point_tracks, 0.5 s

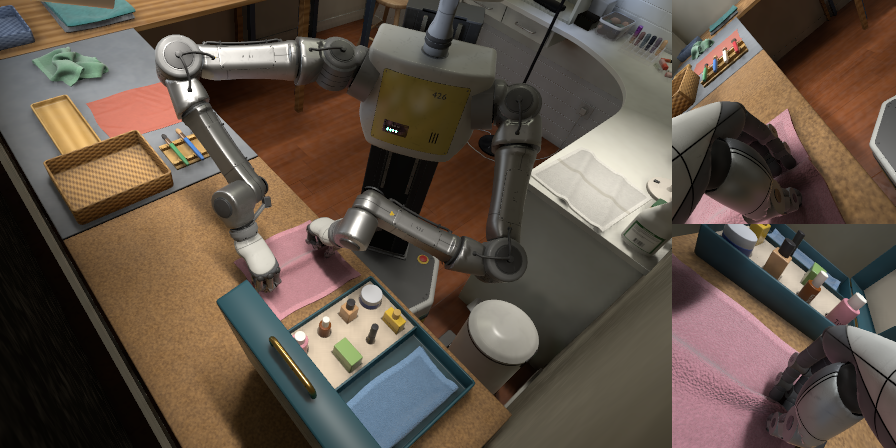R -175 145 1166, -11 65 76, 61 65 -46, 6, tips 16 37 134, 25 64 135, 7 55 135, -11 43 70. L -31 69 1250, -11 64 76, 61 65 -46, 22, tips 16 -38 135, 26 -75 136, 6 -78 135, -11 -44 71. Base. Camera 1016, 11 -64 -76
0: (264.3, 252.4, 1.076)
1: (261.6, 277.6, 1.172)
2: (267.3, 285.1, 1.160)
3: (0.016, 0.037, 0.134)
4: (0.025, 0.064, 0.135)
5: (0.007, 0.055, 0.135)
6: (-0.011, 0.043, 0.070)
10: (327.9, 219.8, 1.159)
11: (328.1, 254.3, 1.241)
12: (318.7, 243.6, 1.260)
13: (0.016, -0.038, 0.135)
14: (0.026, -0.075, 0.136)
15: (0.006, -0.078, 0.135)
16: (-0.011, -0.044, 0.071)
base: (0.000, 0.000, 0.000)

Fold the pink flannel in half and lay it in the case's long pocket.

0: (264.3, 252.7, 1.077)
1: (262.3, 278.6, 1.173)
2: (266.7, 284.3, 1.163)
3: (0.018, 0.050, 0.130)
4: (0.024, 0.059, 0.134)
5: (0.006, 0.049, 0.133)
6: (-0.011, 0.043, 0.064)
10: (327.8, 220.4, 1.161)
11: (326.0, 252.5, 1.246)
12: (320.6, 246.5, 1.257)
13: (0.018, -0.044, 0.135)
14: (0.026, -0.072, 0.135)
15: (0.006, -0.077, 0.135)
